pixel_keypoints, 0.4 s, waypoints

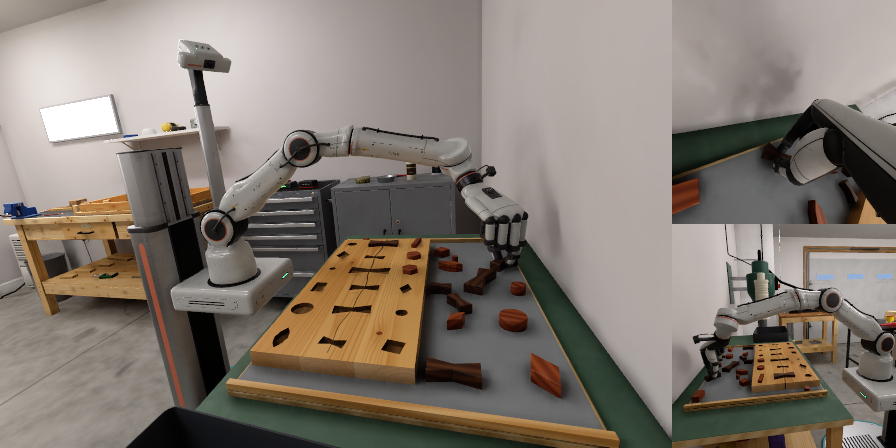R 417 84 837, 13 97 20, 37 14 -92, 0, tips 21 50 176, 23 79 178, 9 62 96, -14 58 85, -30 58 76. Base. Camera 369, -10 -96 -25

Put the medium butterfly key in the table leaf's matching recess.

R661457486660528486665530485t501512496i502489496m500500495r500501496l500501496
